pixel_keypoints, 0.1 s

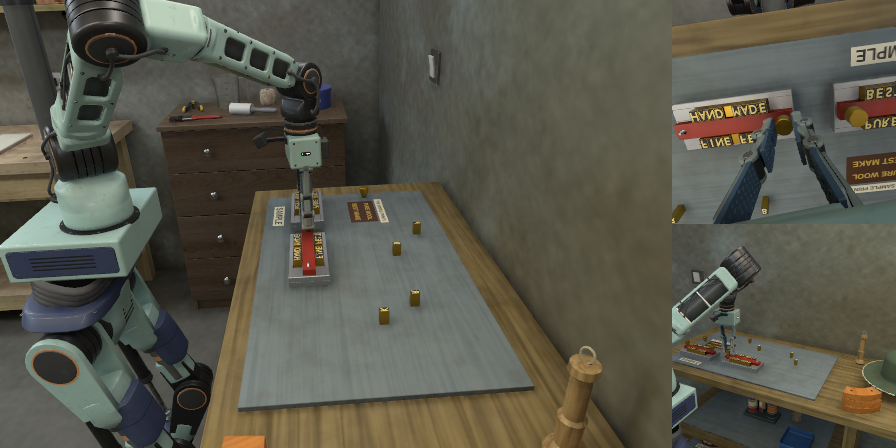R -62 -16 1032, 3 90 44, -20 -43 88, 22. Base. Camera 517, -3 -90 -44

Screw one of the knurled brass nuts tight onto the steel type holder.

R467406500467493503472482497 B500500500
